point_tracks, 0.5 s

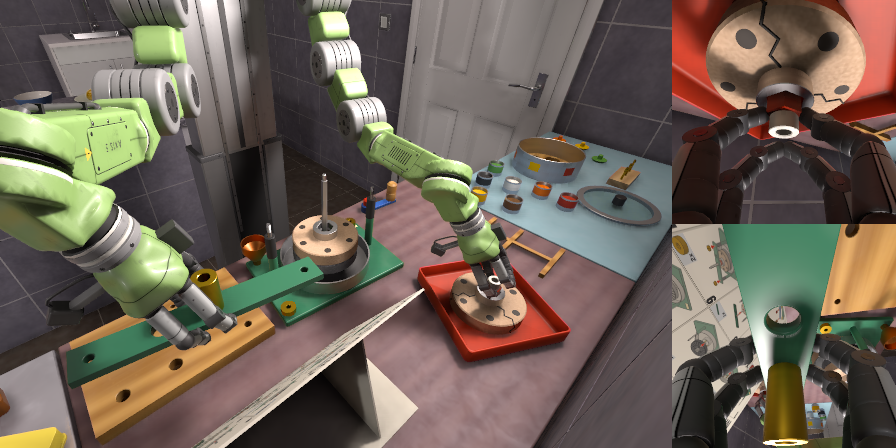R -160 112 429, 31 61 73, -56 -50 66, 26, tips 18 -22 145, 18 20 145, -18 27 146, -18 -26 146. L 337 118 700, 55 76 35, 29 -57 77, 24, tips 18 19 147, 18 -21 146, -18 -5 146, -18 5 145. Base. Camera 590, 1 -80 -59
0: (136.9, 262.3, 0.341)
1: (213.3, 325.6, 0.413)
2: (201.6, 300.8, 0.444)
3: (0.018, -0.022, 0.145)
4: (0.018, 0.020, 0.145)
5: (-0.018, 0.027, 0.146)
6: (-0.018, -0.026, 0.146)
10: (475.6, 237.1, 0.659)
11: (499.1, 273.4, 0.717)
12: (500.7, 288.5, 0.683)
13: (0.018, 0.019, 0.147)
14: (0.018, -0.021, 0.146)
15: (-0.018, -0.005, 0.146)
16: (-0.018, 0.005, 0.145)
base: (0.000, 0.000, 0.000)

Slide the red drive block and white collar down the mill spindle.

0: (90.6, 274.6, 0.315)
1: (179.3, 335.0, 0.392)
2: (172.5, 316.6, 0.413)
3: (0.018, -0.011, 0.141)
4: (0.018, 0.003, 0.139)
5: (-0.018, -0.004, 0.132)
6: (-0.018, 0.005, 0.132)
10: (477.9, 221.7, 0.636)
11: (502.3, 262.9, 0.689)
12: (503.4, 272.9, 0.666)
13: (0.018, 0.002, 0.140)
14: (0.018, 0.002, 0.137)
15: (-0.018, 0.017, 0.134)
16: (-0.018, -0.015, 0.134)
